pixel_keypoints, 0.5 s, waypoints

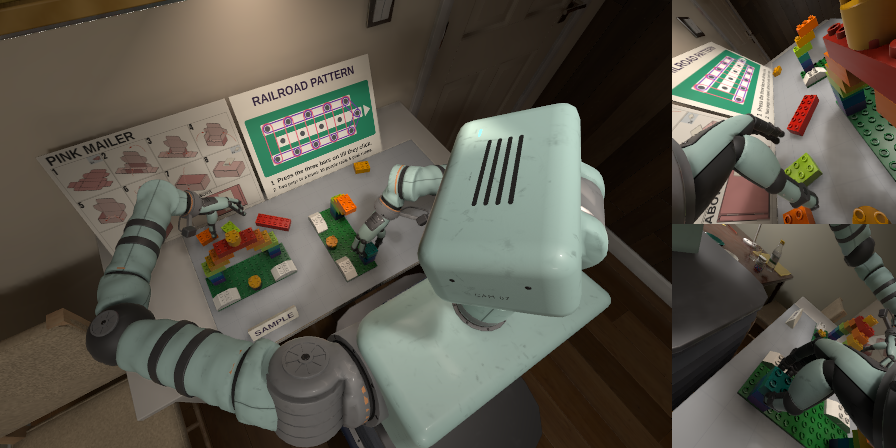R 85 65 807, 5 61 79, -87 42 -27, 26, tips 13 19 104, 19 57 105, 3 58 105. L -286 -2 838, 8 59 80, -67 63 -40, 81, tips 13 8 104, 17 -87 105, 3 -84 105. Base. Camera 798, 4 -51 -86

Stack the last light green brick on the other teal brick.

R534492498538532496528539501t502524492i499485495m500492497 L378461530382519530408489523t499491501i501509500m500506500 B500501500
